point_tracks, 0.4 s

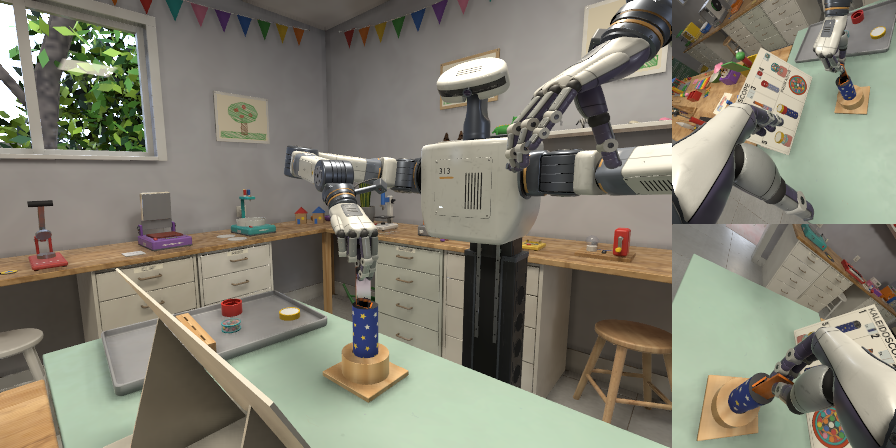R 53 93 662, 6 100 5, 32 3 -95, 0, tips 14 39 124, 23 50 125, 6 50 125, -10 43 56, -22 41 51. L 288 -81 442, 2 99 13, 100 -1 -9, 96, tips 15 12 123, 21 -106 124, 4 -106 125, -13 -107 122, -28 -104 102. Base. Camera 389, -2 -99 -14
0: (359.7, 209.0, 0.657)
1: (361.0, 271.2, 0.672)
2: (365.1, 272.9, 0.653)
3: (0.014, 0.039, 0.124)
4: (0.023, 0.050, 0.125)
5: (0.006, 0.050, 0.125)
6: (-0.010, 0.043, 0.056)
7: (-0.022, 0.041, 0.051)
10: (568.3, 60.0, 0.426)
11: (610.5, 158.4, 0.437)
12: (514.2, 160.6, 0.447)
13: (0.015, 0.012, 0.123)
14: (0.021, -0.106, 0.124)
15: (0.004, -0.106, 0.125)
16: (-0.013, -0.107, 0.122)
17: (-0.028, -0.104, 0.102)
base: (0.000, 0.000, 0.000)

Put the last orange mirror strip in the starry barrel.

0: (359.2, 230.8, 0.662)
1: (361.2, 292.0, 0.677)
2: (365.3, 294.2, 0.658)
3: (0.018, 0.074, 0.105)
4: (0.018, 0.029, 0.113)
5: (0.004, 0.030, 0.111)
7: (-0.021, 0.041, 0.051)
10: (568.0, 59.9, 0.426)
11: (610.2, 158.2, 0.437)
12: (513.9, 160.5, 0.447)
